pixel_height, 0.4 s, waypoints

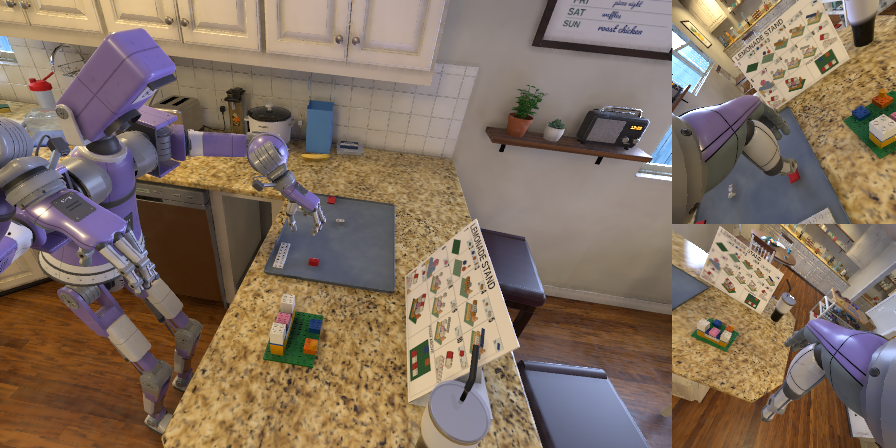R -314 394 394, 0 100 0, 97 0 -24, 96, tips 15 -12 123, 21 106 124, 4 106 125, -13 107 122. L -46 583 779, 1 100 -2, -99 1 16, 40, tips 15 -19 124, 24 -74 125, 6 -75 125, -10 -41 66. Base. Camera 782, 5 58 81, 100 -8 0

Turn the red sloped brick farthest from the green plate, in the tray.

R116267388500500500500 L313211163501502501501t500500500i500500500m500500500r500500500 B500500500
